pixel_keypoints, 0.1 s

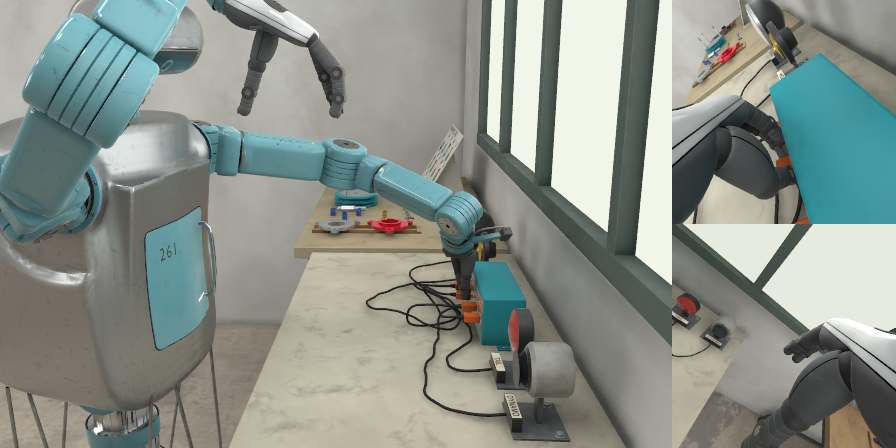R -56 -145 815, 2 97 24, 97 4 -22, 96, tips 15 -12 123, 21 106 124, 4 106 125. L 272 141 1394, 15 96 25, 3 25 -97, 12, tips 10 -35 123, 22 -61 125, 11 -64 125. Base. Camera 533, -2 -97 -24

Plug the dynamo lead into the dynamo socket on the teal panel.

R452170499411323499501324499 L628519496635603499632598492t514451466i497535480m494521490 B500500500
